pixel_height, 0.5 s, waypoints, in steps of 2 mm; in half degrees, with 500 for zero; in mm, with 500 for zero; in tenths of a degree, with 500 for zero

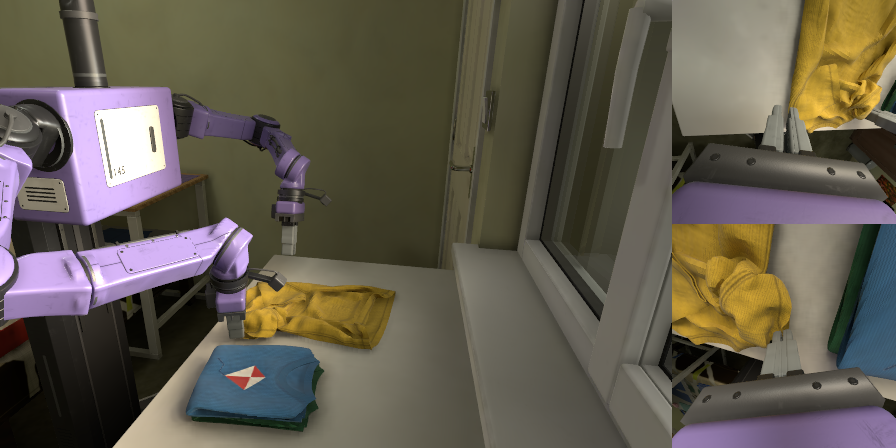R -195 474 707, -4 97 23, 16 23 -96, 2. L -117 410 967, -5 96 -27, -19 -28 -94, 10. Base. Camera 1258, 0 33 94, 100 -1 0

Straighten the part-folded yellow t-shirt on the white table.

R233302429524486506498 L288249424500500500501
